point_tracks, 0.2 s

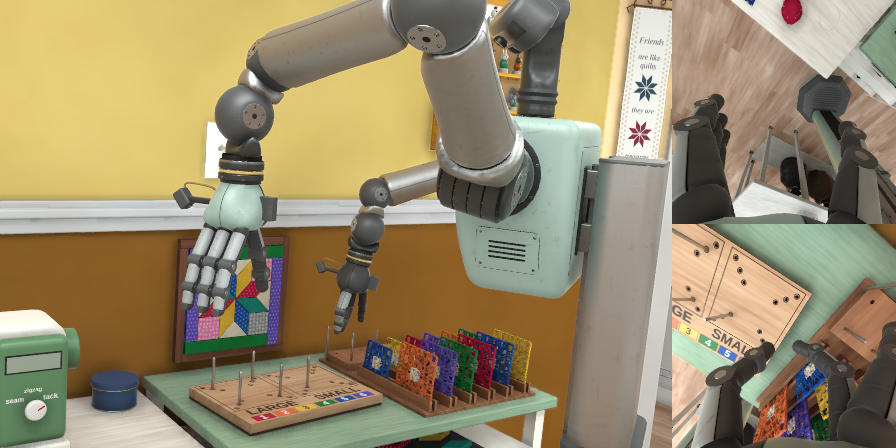R 11 233 1882, -26 96 7, 24 -1 97, 20, tips 0 -20 145, 23 103 129, 0 18 147, -23 102 129. L -136 89 1094, -7 99 14, 41 -10 91, 126, tips 0 76 145, 23 -74 147, 0 -74 147, -23 -74 147. Base. Camera 635, 8 -99 -14
0: (353.6, 274.4, 1.873)
1: (337.8, 325.5, 1.862)
2: (341.9, 323.3, 1.901)
3: (0.000, -0.020, 0.145)
4: (0.023, 0.103, 0.129)
5: (0.000, 0.018, 0.147)
6: (-0.023, 0.102, 0.129)
10: (238.5, 200.5, 1.077)
11: (260.3, 280.6, 1.161)
12: (202.8, 299.5, 1.028)
13: (0.000, 0.076, 0.145)
14: (0.023, -0.074, 0.147)
15: (0.000, -0.074, 0.147)
16: (-0.023, -0.074, 0.147)
base: (0.000, 0.000, 0.000)

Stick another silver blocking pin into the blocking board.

0: (364.8, 271.9, 1.907)
1: (349.2, 321.9, 1.905)
2: (354.3, 318.9, 1.944)
4: (0.023, 0.102, 0.130)
10: (238.3, 200.8, 1.077)
11: (260.1, 280.9, 1.160)
12: (202.5, 299.8, 1.028)
